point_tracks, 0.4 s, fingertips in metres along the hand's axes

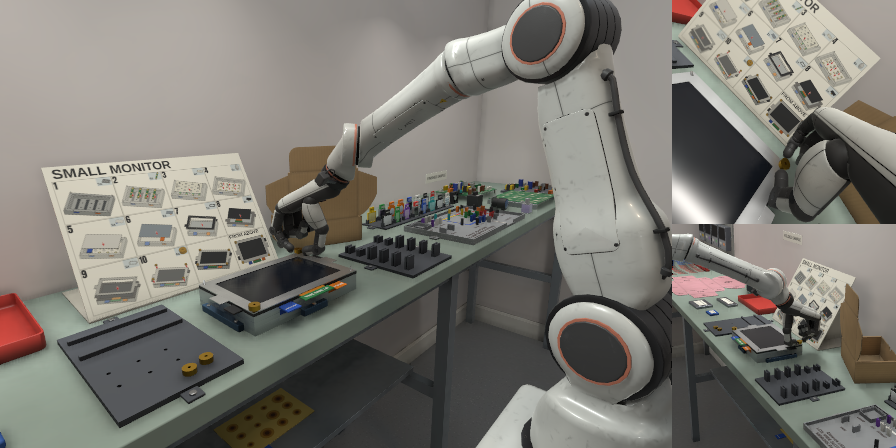R -87 70 932, -2 96 28, -86 -16 48, 12, tips 24 43 155, 25 90 157, 9 62 99, -14 58 89, -30 57 80. Base. Camera 339, -2 -97 -25
0: (297.7, 203.1, 0.898)
1: (303.6, 254.3, 0.924)
2: (292.6, 251.7, 0.939)
3 thumb: (0.024, 0.043, 0.155)
4 index: (0.025, 0.090, 0.157)
5 middle: (0.009, 0.062, 0.099)
6 ring: (-0.014, 0.058, 0.089)
7 little: (-0.030, 0.057, 0.080)
base: (0.000, 0.000, 0.000)

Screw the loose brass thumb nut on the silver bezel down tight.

0: (297.8, 202.7, 0.902)
1: (303.8, 253.2, 0.932)
2: (290.1, 252.6, 0.932)
3 thumb: (0.024, 0.043, 0.154)
4 index: (0.024, 0.090, 0.157)
5 middle: (0.009, 0.062, 0.102)
6 ring: (-0.014, 0.058, 0.091)
7 little: (-0.030, 0.056, 0.082)
